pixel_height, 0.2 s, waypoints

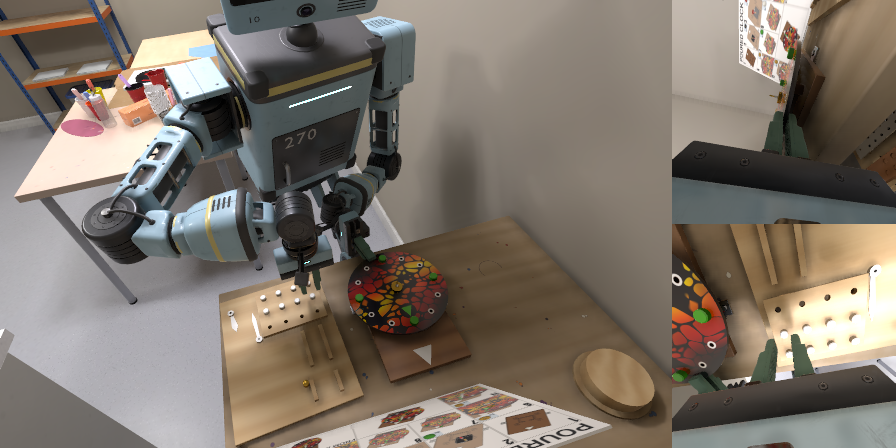R -107 625 461, 0 100 -1, -95 0 -31, 21. L 32 651 555, 44 0 -90, -1 100 0, 6. Base. Camera 685, -5 69 72, 100 8 0

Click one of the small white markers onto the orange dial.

R309288050500500500500 L369257033500500501494 B500500500
